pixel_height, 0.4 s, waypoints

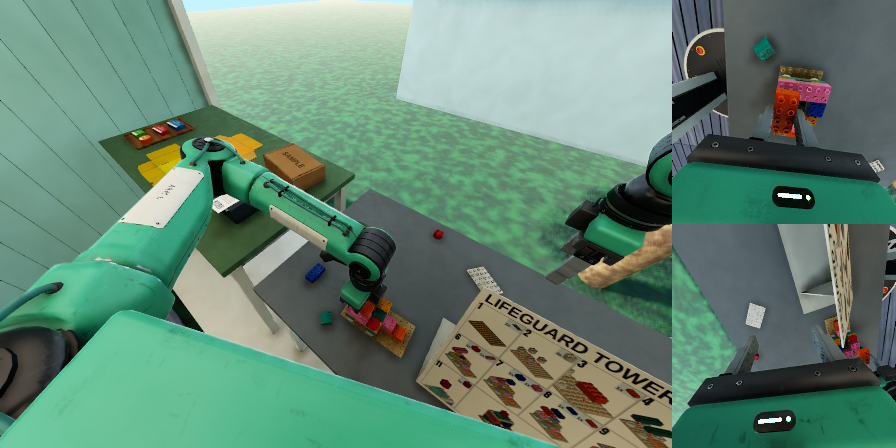R 412 348 220, 1 100 0, -74 1 -67, 80. L 59 537 224, 0 100 0, 63 0 77, 30. Base. Head 15 48. Camera 669, 0 74 67, 100 0 0

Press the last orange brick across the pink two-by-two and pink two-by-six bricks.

R563261320500500500500 L360301132500500500470 B507486537 E499500
